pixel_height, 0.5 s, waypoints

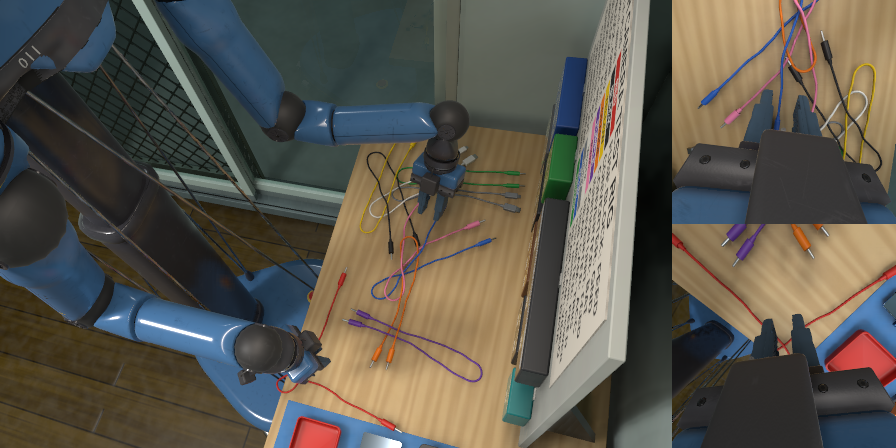R -206 1060 284, 24 95 17, 56 0 -83, 20. L 33 1055 588, -18 94 -29, -85 0 53, 26. Base. Camera 1156, -14 87 47, 99 16 0

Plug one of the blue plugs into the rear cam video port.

R317357096 L441213097498444501503 B500500500
